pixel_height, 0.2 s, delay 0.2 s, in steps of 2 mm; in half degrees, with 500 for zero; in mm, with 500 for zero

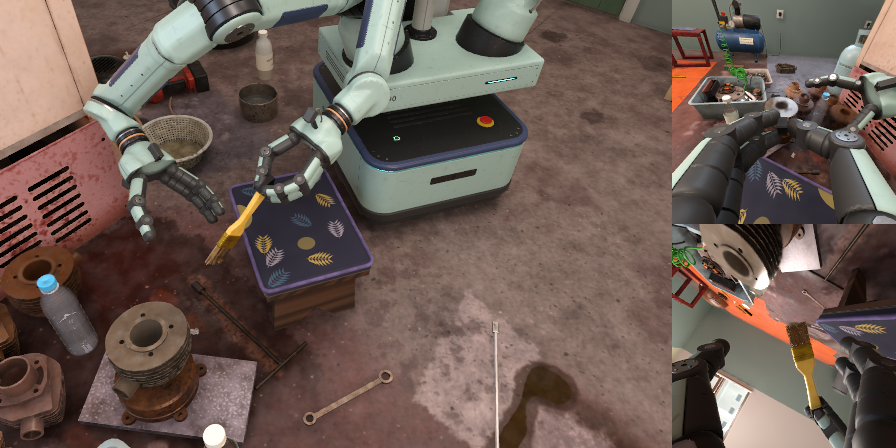R -271 749 708, 58 44 -68, 55 41 73, 146, tips 0 -84 177, 15 84 178, -15 84 178. L -103 679 738, -68 39 -63, -72 -14 68, 5, tips 0 14 176, 15 -14 178, -15 -14 178. Camera 1090, 3 73 69, 100 -4 0

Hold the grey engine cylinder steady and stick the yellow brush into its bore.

R162239156505511490507t500492499i500506500m500507500 L265187205489510491495t500482492i500515494m500515494
